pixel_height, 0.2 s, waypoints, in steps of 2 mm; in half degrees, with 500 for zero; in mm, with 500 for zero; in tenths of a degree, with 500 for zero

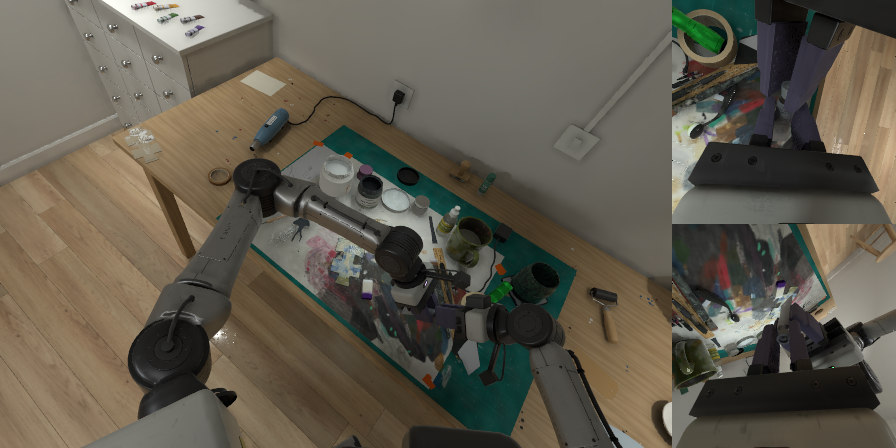R 313 667 265, -57 72 40, -81 -41 -42, 16. L 284 691 282, 53 77 -37, -57 0 -82, 23. Base. Camera 1582, 10 81 58, 99 -13 0

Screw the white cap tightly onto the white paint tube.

R444313458500500500507 L426309446500499500496 B500500500
